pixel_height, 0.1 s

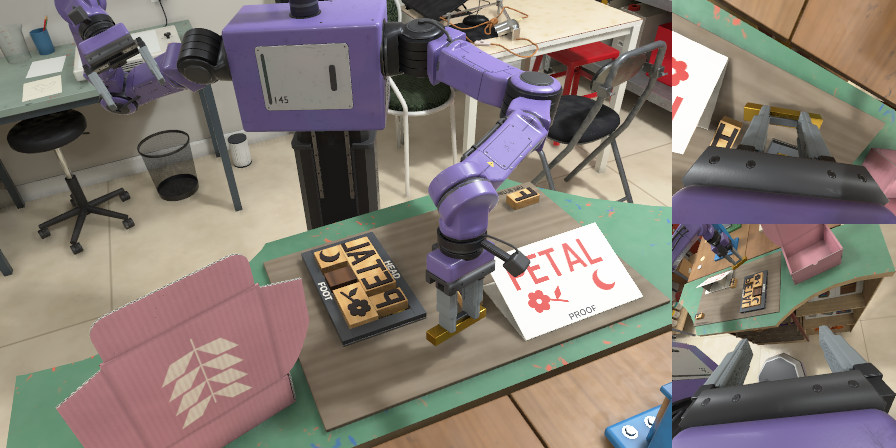R -433 418 995, 47 67 -58, -86 22 -46, 94. L 128 653 577, -1 99 -15, -82 -9 -57, 39. Base. Camera 738, -6 62 78, 100 10 0

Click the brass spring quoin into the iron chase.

R134089319500500500500 L418304093497517498490 B500500500
